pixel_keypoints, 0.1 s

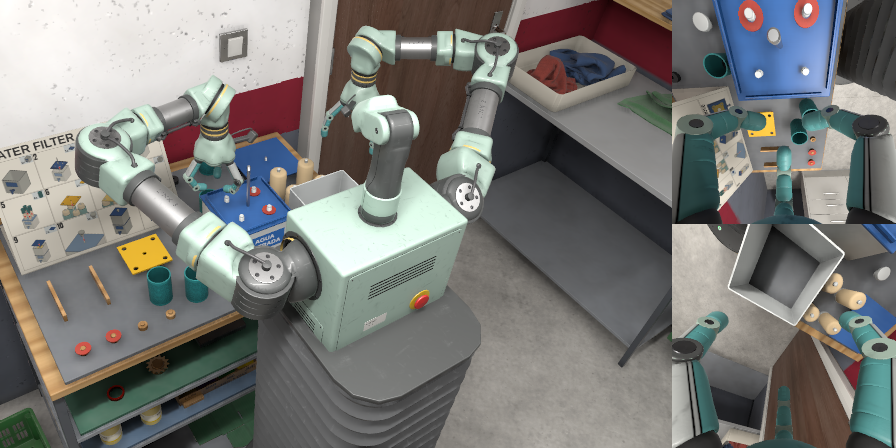R 47 -227 1640, -11 72 68, -57 -61 55, 134, tips 0 -75 146, 65 37 147, -65 37 147. L -276 -87 1508, -11 72 69, 87 40 -28, 43, tips 0 30 132, 26 -15 133, -25 -15 133. Base. Camera 2065, 11 -72 -68

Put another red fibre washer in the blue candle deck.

R524302500537389498499339501t500500501i500500500m500500500 L362415493376484494350468492t500500500i500500500m500500500 B500500500
